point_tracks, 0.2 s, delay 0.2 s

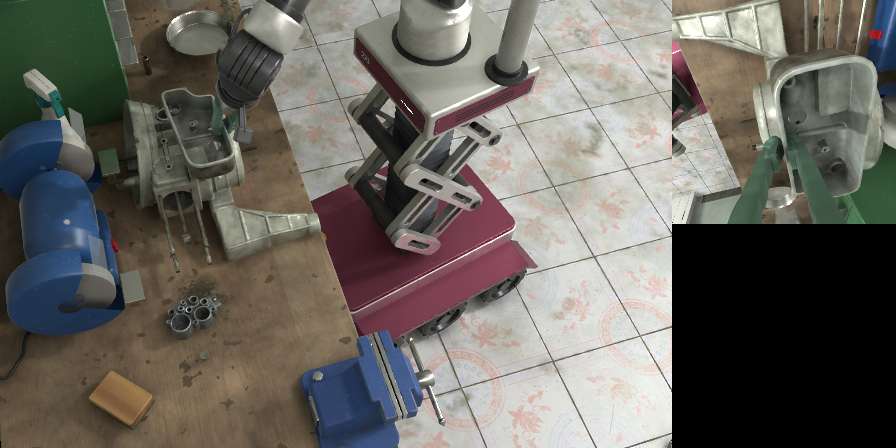R -197 -173 1335, -29 22 93, -91 25 -34, 2. Camera 1244, 3 -56 -83
0: (233.6, 98.7, 1.223)
1: (228.4, 122.8, 1.339)
2: (216.5, 125.4, 1.332)

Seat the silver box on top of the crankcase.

0: (230.0, 102.1, 1.245)
1: (225.3, 125.1, 1.361)
2: (214.3, 127.0, 1.355)
